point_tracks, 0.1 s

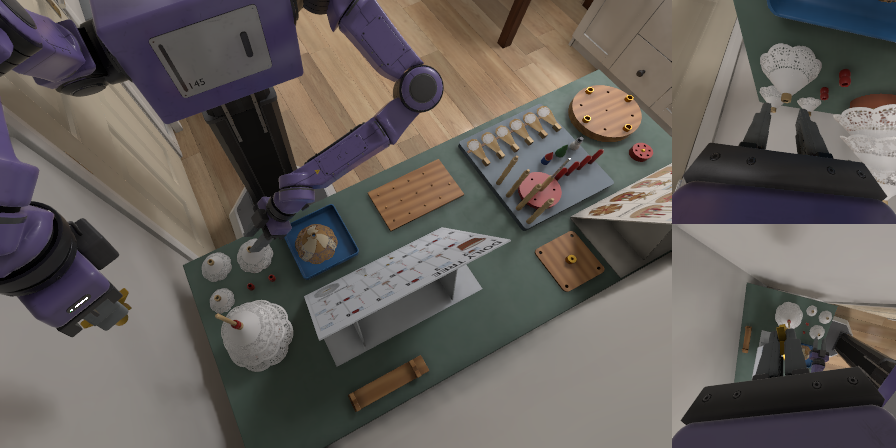R -245 90 395, -7 52 85, -77 -57 28, 10. L -211 42 953, -59 58 56, 44 82 -38, 36. Camera 973, -6 -39 -92
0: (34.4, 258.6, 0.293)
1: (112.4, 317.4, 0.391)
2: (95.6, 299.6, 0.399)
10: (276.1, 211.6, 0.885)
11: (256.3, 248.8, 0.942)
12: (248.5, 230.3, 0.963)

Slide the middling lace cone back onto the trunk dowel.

0: (34.4, 258.7, 0.293)
1: (109.7, 314.5, 0.392)
2: (98.3, 302.5, 0.398)
10: (275.4, 212.6, 0.888)
11: (255.7, 249.5, 0.945)
12: (248.0, 231.1, 0.966)
